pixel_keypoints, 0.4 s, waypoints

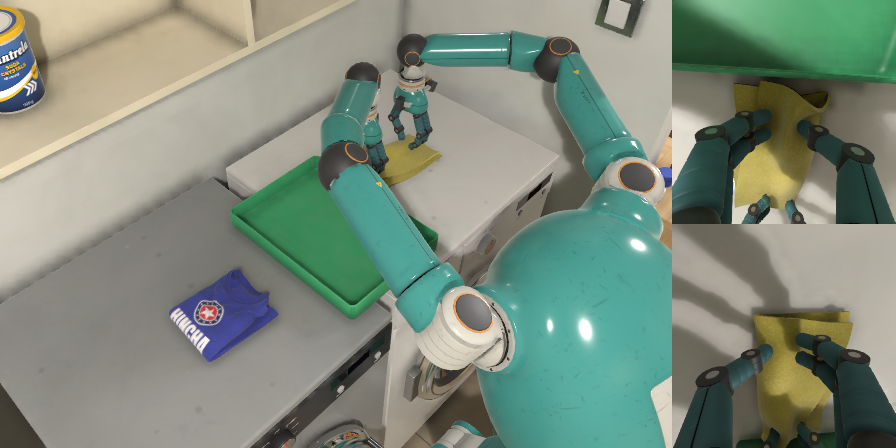R 176 -208 1543, 3 72 70, 70 48 -52, 24, tips 0 -21 145, 12 20 147, -12 20 147. L 66 -131 1467, 4 70 71, -71 -48 51, 28, tips 0 23 145, 12 -22 146, -12 -22 147. Base. Camera 1003, -1 -69 -72

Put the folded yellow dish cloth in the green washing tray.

R572304498561360500580375495t500492500i500508500m500508500 L526348498517403500536420495t500507500i500493500m500493500
